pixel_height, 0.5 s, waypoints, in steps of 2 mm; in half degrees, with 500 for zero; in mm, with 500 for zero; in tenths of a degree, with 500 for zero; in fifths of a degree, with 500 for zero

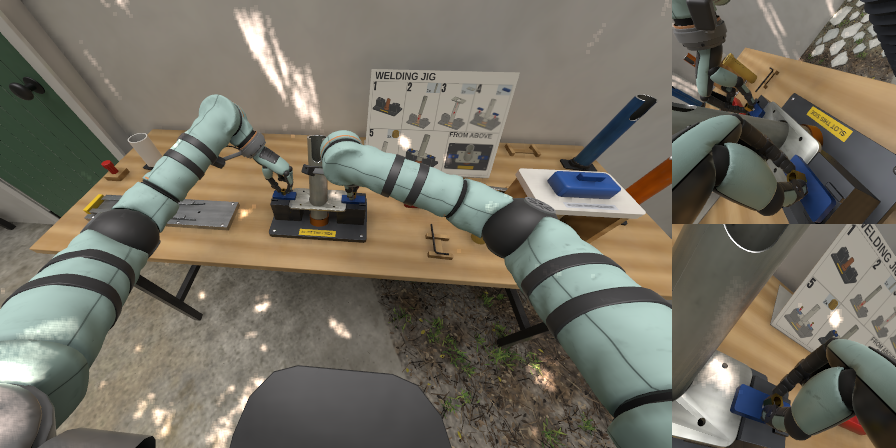R 40 425 423, -1 100 -1, 44 1 90, 3, tips 13 28 104, 13 50 105, 6 38 53. L -142 424 438, 1 100 1, -98 1 20, 3, tips 14 -29 103, 13 -51 105, 5 -37 53. Base. Head 5 45. Camera 1351, -1 79 61, 100 1 0

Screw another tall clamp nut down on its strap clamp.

R353192464501501499509t500493500i500507500m500499504 L282188464500501501507t500505500i500495500m500500500 B500500500 E499501
